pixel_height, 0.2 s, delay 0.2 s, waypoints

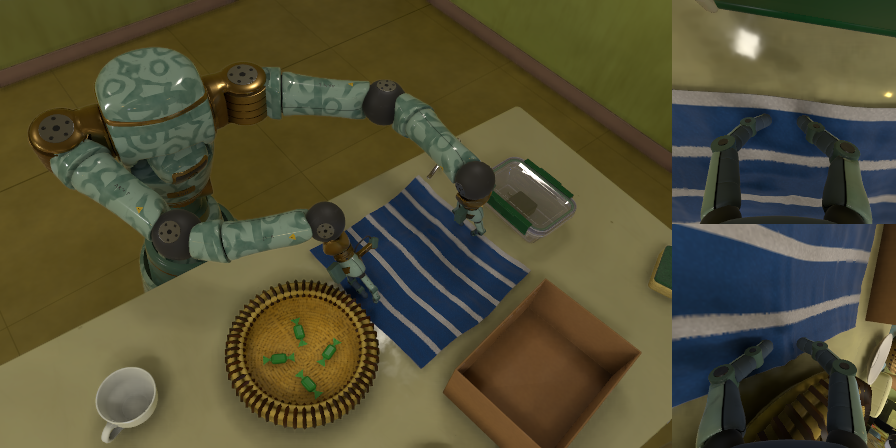R 91 884 489, 48 80 -37, 53 -59 -61, 18, tips 0 -14 96, 0 15 97. L 292 891 652, 16 98 13, 65 -1 -76, 20, tips 0 16 96, 0 -15 96. Camera 902, 3 81 59, 100 -4 0

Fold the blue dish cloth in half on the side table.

R368297014500500500503t500497501i500500500 L466227008501501500501t500501499i500499500
